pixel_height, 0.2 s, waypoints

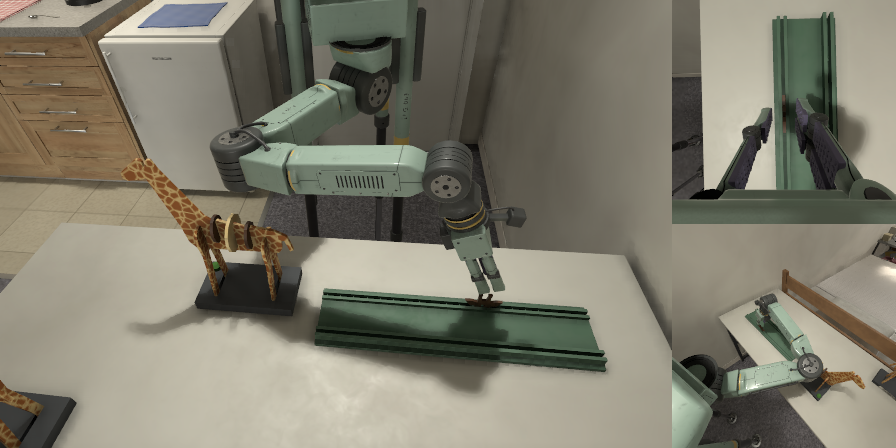R 246 596 478, 41 91 -6, -15 0 -99, 30. Base. Camera 704, -3 69 72, 100 5 0

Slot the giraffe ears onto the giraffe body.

R487278097500497498500
